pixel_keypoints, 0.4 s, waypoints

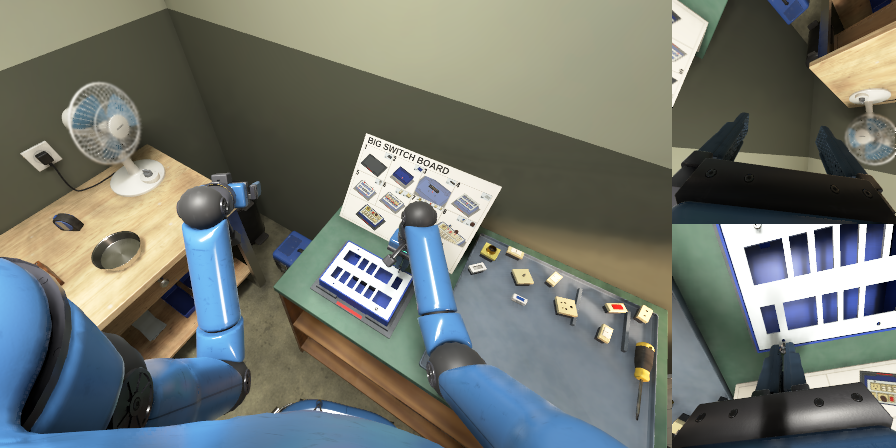R 190 117 867, 0 59 81, -83 -45 33, 8. L -243 -84 729, -7 -26 96, -100 7 -5, 94. Base. Camera 854, 0 -60 -80

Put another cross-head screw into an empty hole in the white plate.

R573526504567562505561557502 L385459499 B500500500
